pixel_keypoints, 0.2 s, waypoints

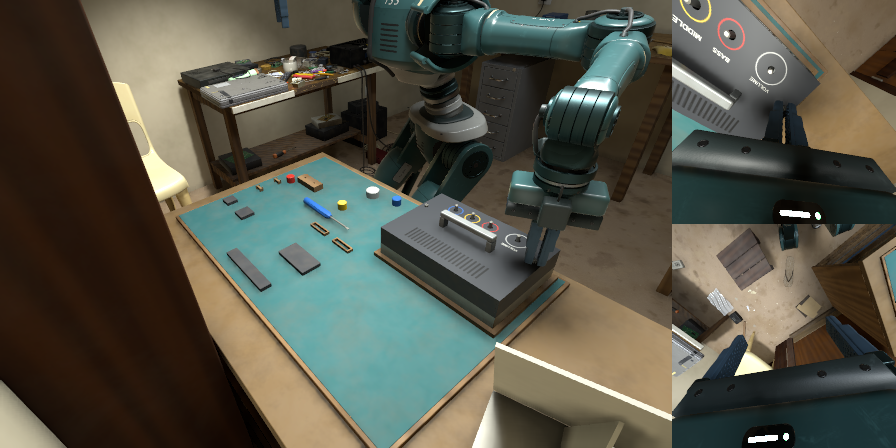R -156 -595 1137, 6 81 58, 24 55 -80, 110. L 294 45 571, 5 81 58, 91 19 -36, 6. Base. Camera 477, -6 -81 -58

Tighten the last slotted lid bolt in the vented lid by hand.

R440132500 L720438501706547501690542499 B500500500
